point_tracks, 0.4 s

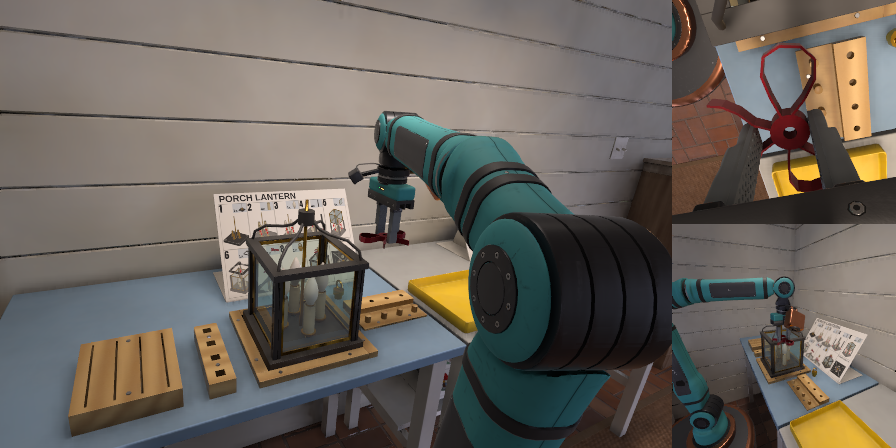R 112 23 875, -7 94 32, -45 -32 83, 36. Base. Camera 555, 7 -95 -31
0: (391.0, 181.0, 0.836)
1: (392.0, 237.6, 0.851)
2: (378.0, 229.1, 0.898)
base: (0.000, 0.000, 0.000)

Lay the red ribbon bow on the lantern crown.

0: (362.6, 136.9, 0.793)
1: (363.4, 197.2, 0.808)
2: (351.0, 190.9, 0.852)
